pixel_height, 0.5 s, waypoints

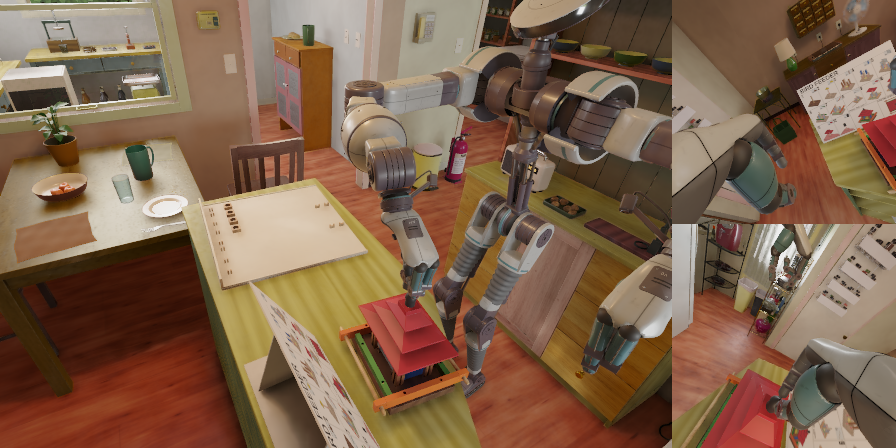R 172 562 592, 0 100 0, 29 0 -96, 0, tips 21 44 153, 24 71 154, 9 54 91. L 405 474 364, -1 100 0, 77 0 63, 15, tips 21 -33 153, 23 -83 155, 8 -54 93. Base. Camera 822, 1 56 83, 100 -2 0

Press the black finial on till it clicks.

R411286262500500500519t500486500i498515500m500500501 L600353347500500500499t500500500i500501500m500500500 B500500500
